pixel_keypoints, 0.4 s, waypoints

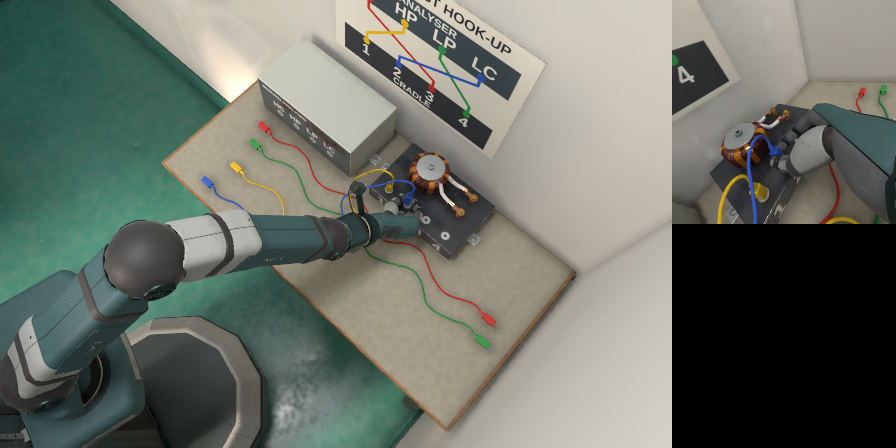R 149 -48 1093, 27 -55 80, 90 43 -1, 2, tips 13 34 125, 16 59 125, 7 44 68. Camera 1087, -2 -35 -94

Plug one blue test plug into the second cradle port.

R560514507567463506573468506t501504499i500496499m500500500
